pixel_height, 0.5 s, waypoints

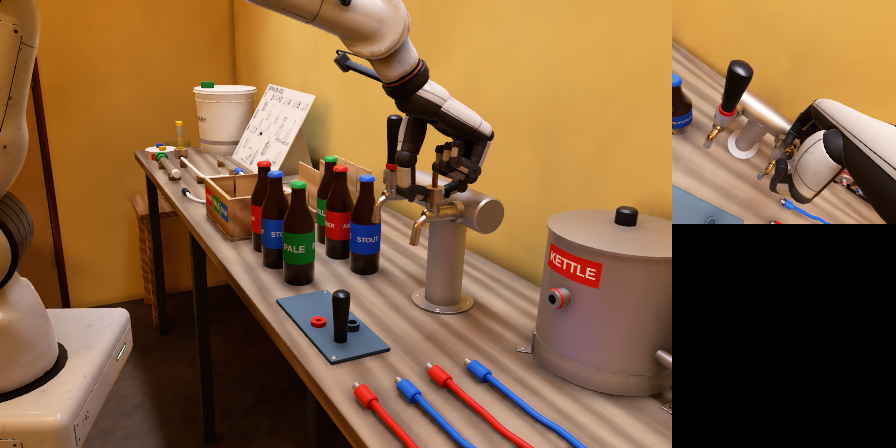R 158 253 892, 0 100 1, 89 0 45, 13, tips 24 41 154, 25 88 156, 9 64 89, -14 60 80, -31 59 72. Base. Camera 467, 0 31 95, 100 -1 0

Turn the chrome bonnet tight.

R433201211499557500487t502510497i502489496m500500500r500500500l501499500 B500500500
